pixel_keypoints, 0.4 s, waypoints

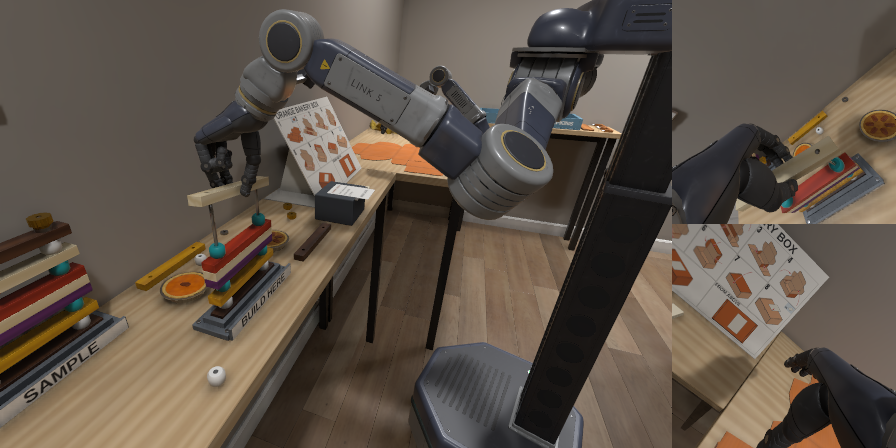R 238 -347 1311, -7 88 47, -96 -19 20, 96, tips 15 -12 123, 21 106 124, 4 106 125, -13 107 122, -28 104 102. L -162 -60 554, -4 92 39, 93 18 -32, 18, tips 15 -30 124, 24 -63 125, 6 -63 125, -10 -40 61, -21 -39 55. Base. Camera 412, 2 -90 -44

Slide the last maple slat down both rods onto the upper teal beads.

R566314500576366500546360500t500500500i500500500m500500500r500500500 L395323496406441502394438493t504466485i497517494m499516492r500499496l500499498 B500500500
